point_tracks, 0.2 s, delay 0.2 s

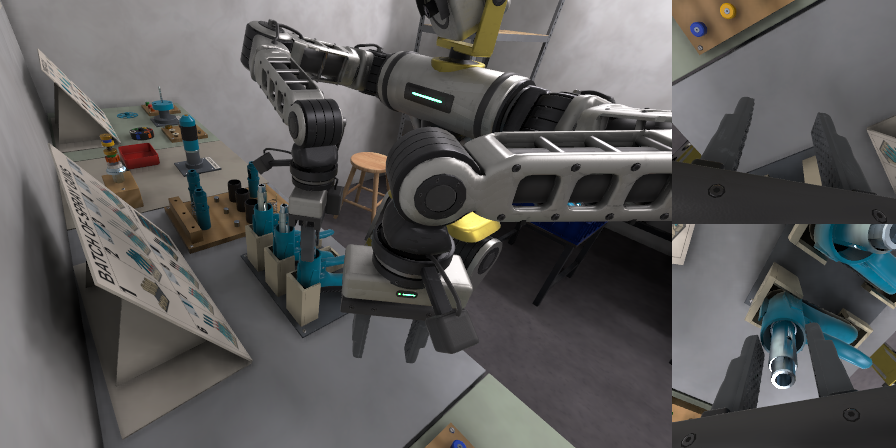R -43 37 564, -8 83 55, 14 -54 83, 35. L 54 136 370, -8 83 56, -100 -10 0, 48. Base. Camera 497, 8 -83 -56
0: (312.3, 181.4, 0.498)
1: (306.0, 255.1, 0.541)
2: (312.7, 235.9, 0.587)
10: (405.7, 263.5, 0.303)
11: (353.7, 342.4, 0.370)
12: (414.4, 348.5, 0.370)
base: (0.000, 0.000, 0.000)

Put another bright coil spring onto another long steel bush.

0: (314.0, 146.9, 0.468)
1: (307.2, 227.9, 0.512)
2: (314.2, 209.8, 0.557)
